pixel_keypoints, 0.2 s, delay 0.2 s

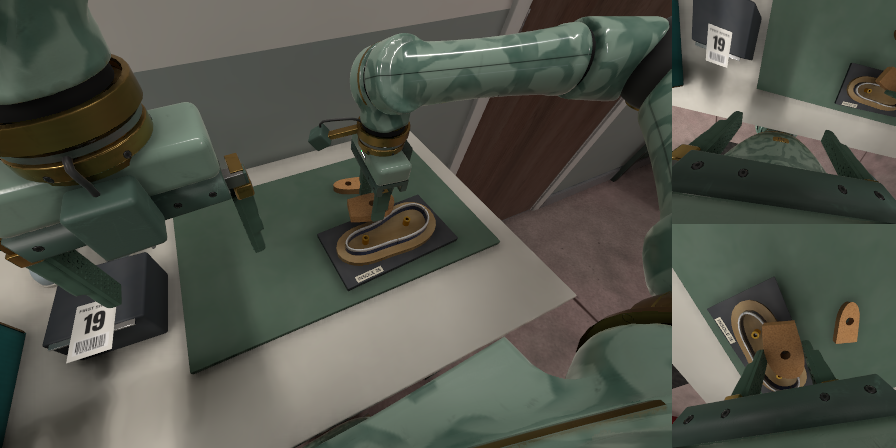R 61 -39 492, -1 61 79, -28 -76 59, 49. L -128 32 243, 0 62 79, 90 -34 27, 110. Camera 453, 0 -62 -79

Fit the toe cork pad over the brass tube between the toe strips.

R588392508584492517559459498 L255378500424514500265601500
